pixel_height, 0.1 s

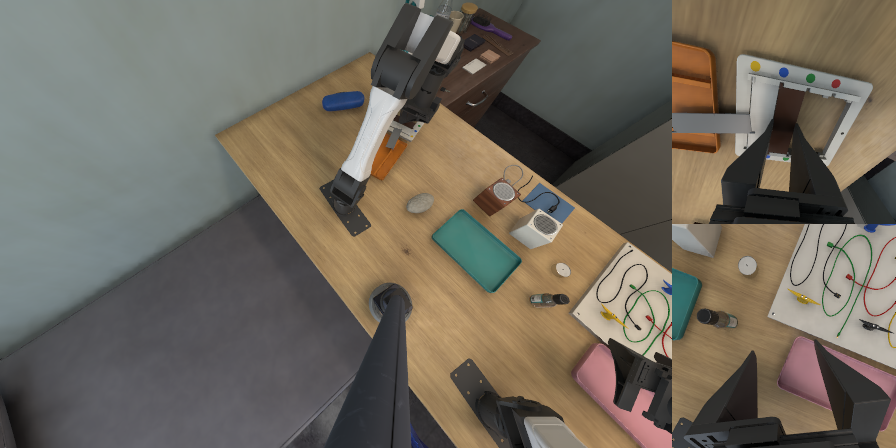R 599 506 -64, 21 89 40, 95 -8 -32, 75. L 238 596 653, 0 100 3, 56 -2 83, 27. Camera 620, 0 92 38, 100 0 0

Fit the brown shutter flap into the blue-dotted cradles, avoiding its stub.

L402117024500500500515
